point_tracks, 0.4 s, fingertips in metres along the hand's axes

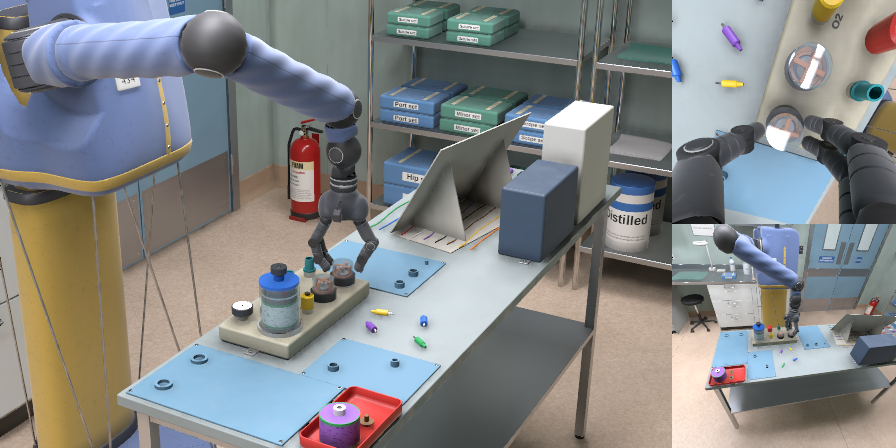R 16 85 2411, 0 93 38, -97 -10 23, 50, tips 0 -37 176, 15 36 178, -15 36 178. Base. Camera 1052, 0 -92 -38
0: (342.5, 211.4, 2.366)
1: (357.3, 262.5, 2.403)
2: (327.1, 259.3, 2.419)
3 thumb: (0.000, -0.037, 0.176)
4 index: (0.015, 0.036, 0.178)
5 middle: (-0.015, 0.036, 0.178)
base: (0.000, 0.000, 0.000)

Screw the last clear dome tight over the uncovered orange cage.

0: (342.3, 210.8, 2.366)
1: (354.9, 256.9, 2.430)
2: (329.0, 263.8, 2.395)
4 index: (0.015, 0.035, 0.178)
5 middle: (-0.015, 0.035, 0.178)
